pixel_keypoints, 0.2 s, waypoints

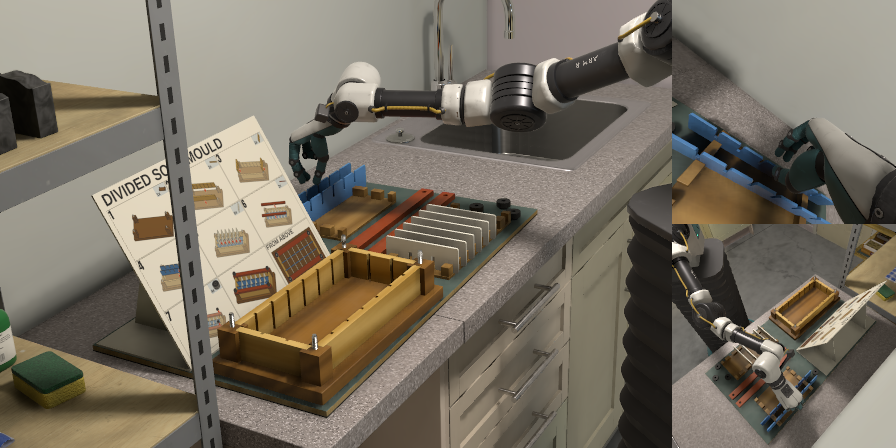R -50 -92 2097, 2 91 41, -86 -19 48, 12, tips 15 33 124, 23 60 125, 6 61 125, -10 40 66, -22 39 59. Base. Camera 815, -6 -92 -39

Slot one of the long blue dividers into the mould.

R471352503480440503468436502t500505500i500495500m500496500r500500500l500500500 B500500500
